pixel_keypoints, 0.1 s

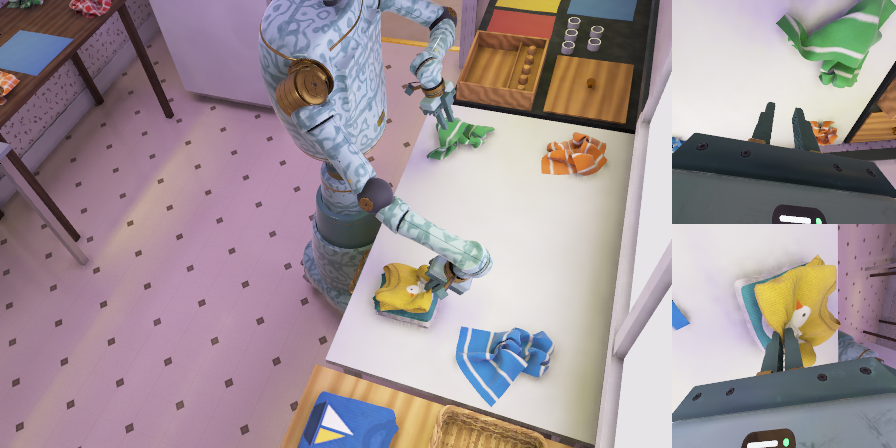R 257 171 1588, -36 41 84, -86 -50 -12, 5. L 347 -317 1821, 42 65 64, 62 -72 32, 26. Base. Camera 2279, -11 -61 -79

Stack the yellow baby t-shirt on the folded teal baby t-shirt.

R616576511596600510590595510 L598309509614347508606361508 B500500500
